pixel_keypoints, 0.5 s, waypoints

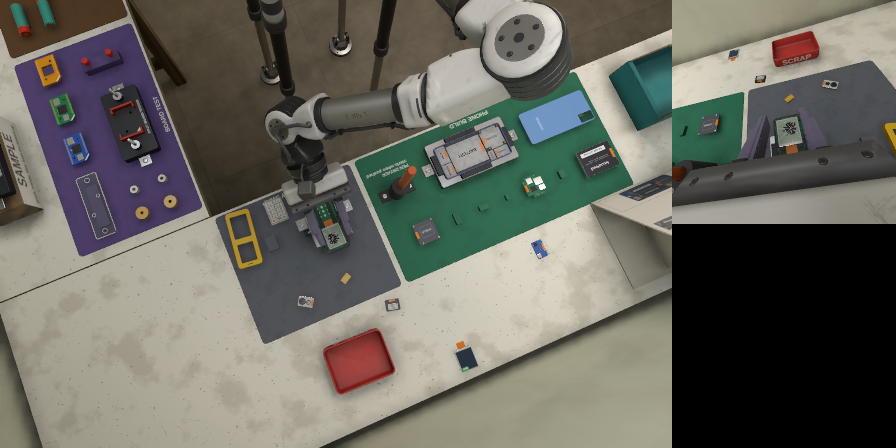R -5 16 820, 32 83 46, -92 38 -5, 42. Base. Camera 1731, 1 -14 -99

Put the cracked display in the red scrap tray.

R474433534511504531481522532 B500500500
